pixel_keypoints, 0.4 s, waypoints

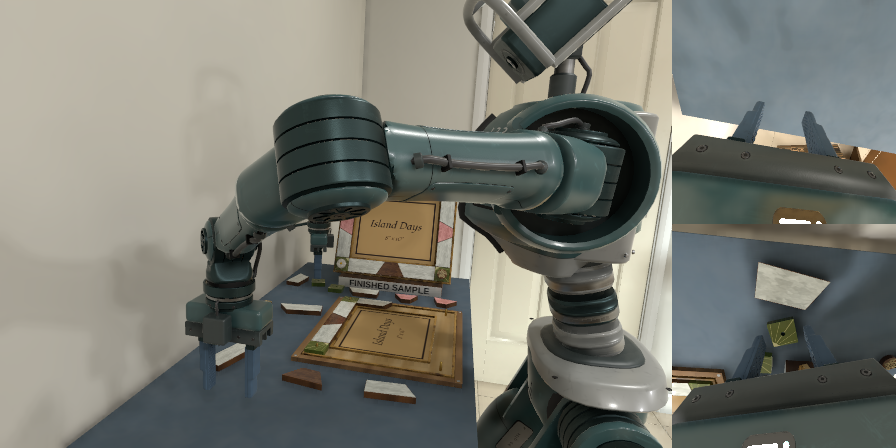R -55 142 1391, -4 98 18, -5 -18 98, 54. L -150 225 662, -4 98 18, 96 8 -25, 54. Base. Camera 430, 4 -98 -18

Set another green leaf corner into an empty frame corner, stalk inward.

R483522501482586501482574501 L393615500418742500371729500 B500500500
